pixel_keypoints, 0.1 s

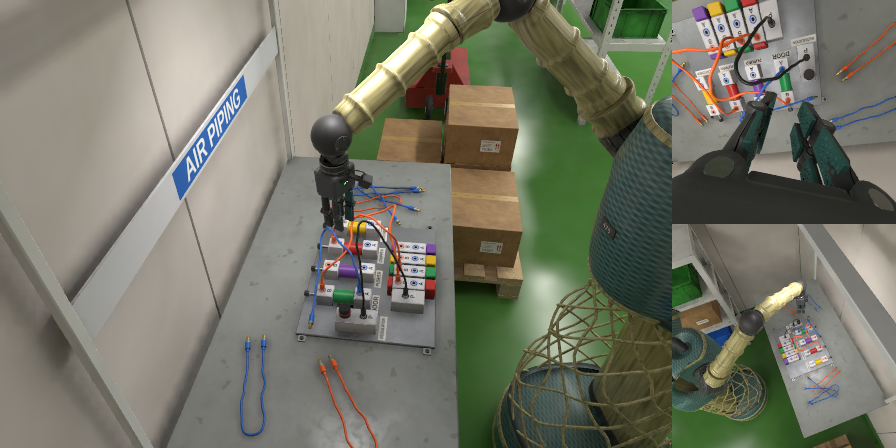R 7 -18 1190, 7 72 70, -60 59 -55, 30. Base. Camera 1078, -4 -77 -64

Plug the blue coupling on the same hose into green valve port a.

R492444510500491512492512507 B500500500
